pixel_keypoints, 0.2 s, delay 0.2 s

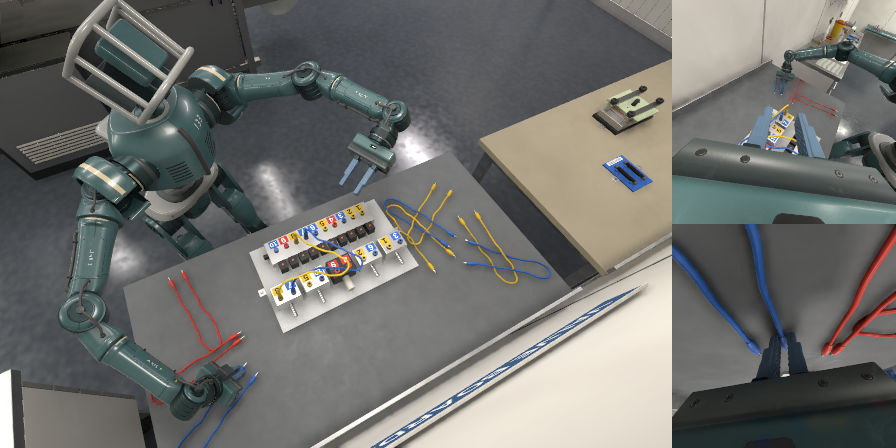R -275 418 976, 27 10 96, -81 -51 28, 11. L 36 -93 853, -55 83 -2, -80 -52 29, 32. Base. Camera 1955, 1 -50 -87

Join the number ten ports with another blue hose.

R373728450399713459394706456 L540382500 B500500500
